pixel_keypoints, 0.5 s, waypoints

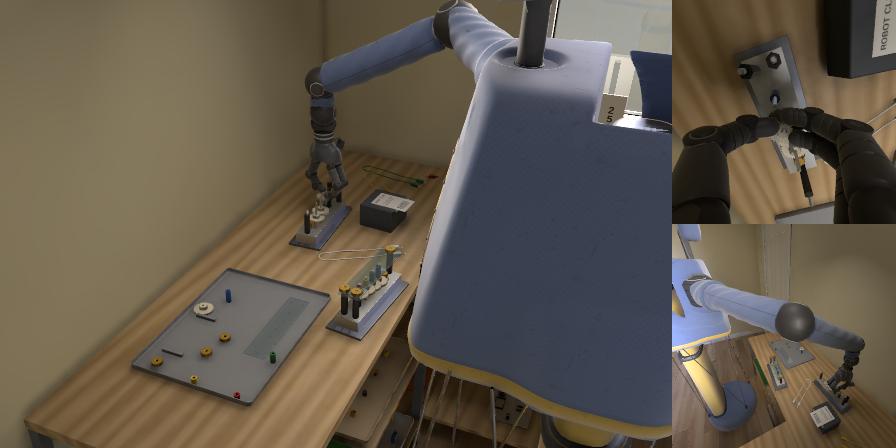R -29 -92 2208, 3 88 47, 72 30 -62, 5, tips 0 -17 159, 15 5 158, -15 17 161. Base. Camera 1127, 1 -87 -50

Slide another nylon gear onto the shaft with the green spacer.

R488411506488463504492465507t500504498i500500500m500493496 B500500500
